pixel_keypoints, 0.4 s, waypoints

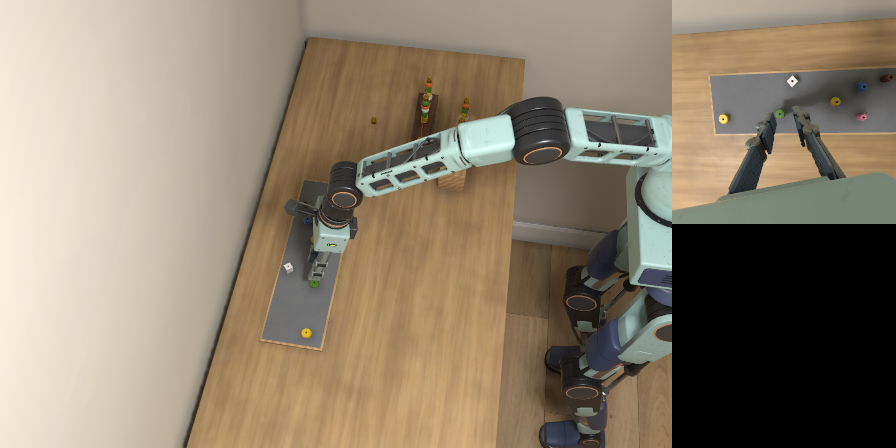R -43 85 1634, -22 56 80, -4 -83 56, 31. Base. Camera 1468, -3 -56 -83

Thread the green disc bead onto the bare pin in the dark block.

R488519498475582498474552498
